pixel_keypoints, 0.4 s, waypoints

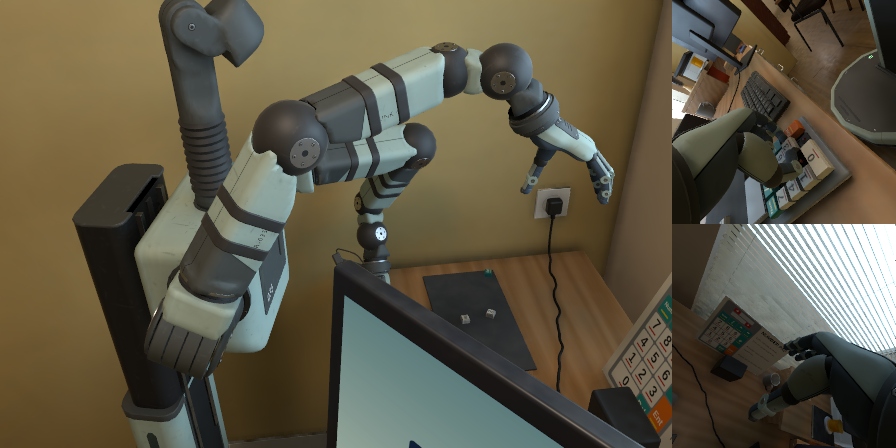R 318 -49 935, 5 83 56, 99 4 -16, 81, tips 13 -10 103, 18 89 104, 3 90 105, -11 90 102. L 90 225 1511, 6 83 56, -10 -55 83, 8, tips 15 -24 91, 15 -52 92, 6 -37 53, -8 -36 47. Base. Camera 1065, -6 -83 -56

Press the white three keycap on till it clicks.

R737328500 L537583499538640497538650501t500498500i500502500m500501507r500501506
